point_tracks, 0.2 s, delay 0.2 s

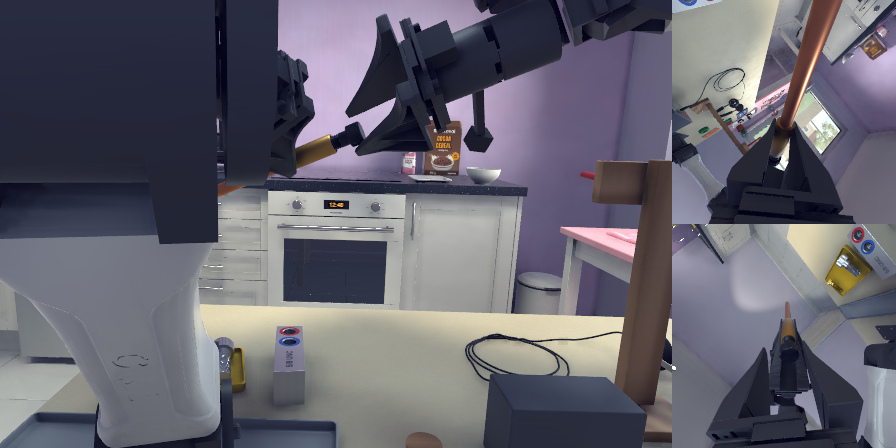R 27 -102 496, -91 30 28, 20 92 -34, 46. L -57 -69 515, 64 30 70, -15 -85 50, 21. Camera 288, 3 -98 -19
0: (471.0, 85.7, 0.462)
1: (353.8, 103.2, 0.507)
2: (367.1, 155.4, 0.485)
10: (191.2, 110.6, 0.430)
11: (282.2, 147.0, 0.525)
12: (285.7, 176.0, 0.504)

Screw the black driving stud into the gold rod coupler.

0: (468.1, 91.7, 0.462)
1: (346.9, 108.3, 0.489)
2: (370.5, 165.3, 0.504)
10: (191.3, 110.6, 0.430)
11: (282.7, 150.4, 0.522)
12: (285.4, 172.3, 0.507)
